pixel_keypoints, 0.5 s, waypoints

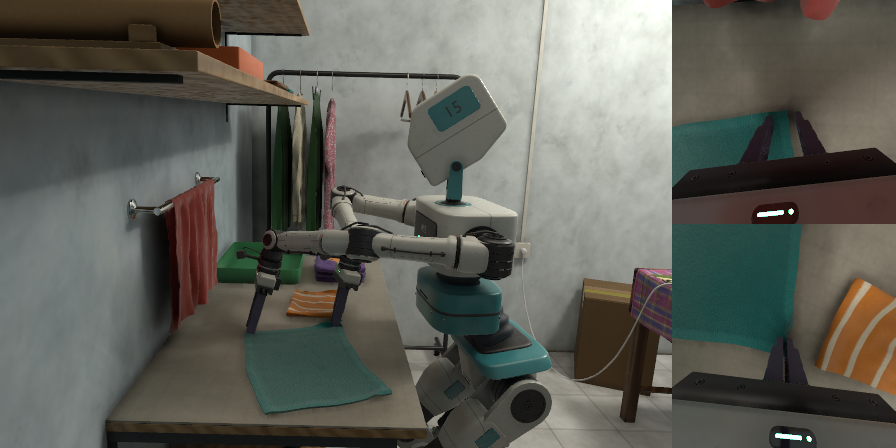R -1 290 1579, -23 96 14, -22 -19 96, 4. L -244 294 1521, -29 95 9, -18 -14 97, 40. Base. Camera 1349, 3 -98 -20

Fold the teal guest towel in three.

R508586500500646497498640503 L426596501415649501415660501 B500500500
